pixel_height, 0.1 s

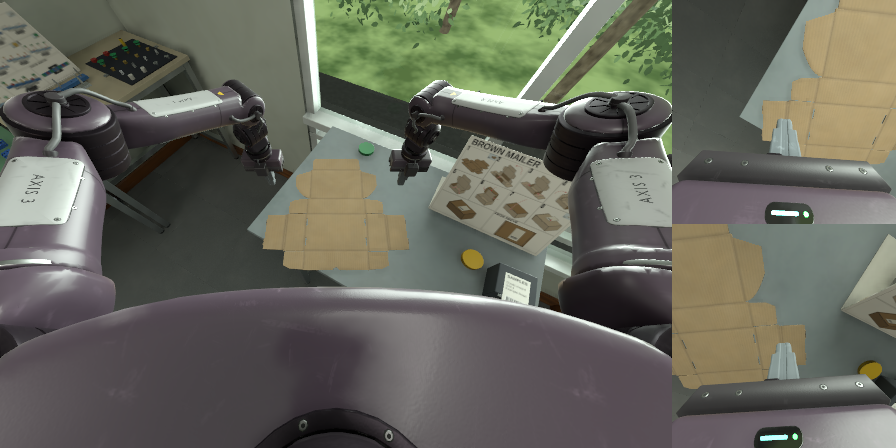R 218 605 464, 0 100 0, 100 0 0, 0. L -215 605 465, 0 100 -1, 100 0 -1, 0. Base. Head 0 63. Camera 807, 0 89 45, 100 0 0

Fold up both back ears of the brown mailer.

R399184182500500500501 L272183182500500500500 B500500500 E500500
